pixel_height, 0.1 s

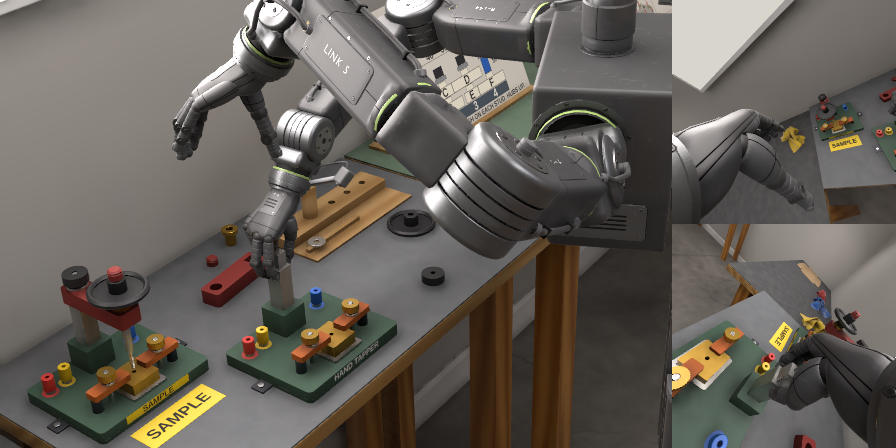R -145 885 1413, 0 100 -1, -62 -1 -78, 20, tips 12 23 104, 20 56 105, 5 56 105, -9 36 47, -18 35 42. L -152 538 1118, 0 100 0, 97 0 -26, 81, tips 13 10 103, 18 -89 104, 3 -90 105, -11 -90 102, -24 -88 86. Base. Camera 1010, -3 50 87, 100 7 0

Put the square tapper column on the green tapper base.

R278268124500500500501t500499500i501501500m500501500r500500500l500500500 L231146472 B500500500
